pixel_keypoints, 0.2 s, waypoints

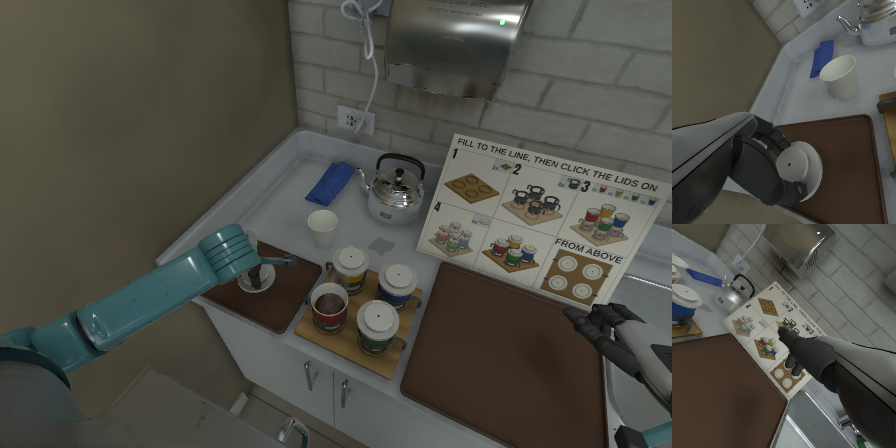R 370 193 467, 6 48 88, 22 -86 45, 0, tips 65 95 80, 23 80 105, 4 84 111. L -169 97 683, 0 68 74, 30 70 -65, 50, tips 15 -14 124, 23 -79 125, 7 -79 125. Base. Head 25 47. Camera 675, 0 -68 -73

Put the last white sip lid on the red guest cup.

R827682499t500500500i500500500m500500500 L433514452443591462441557453t500489499i500505500m500505499 B500500500
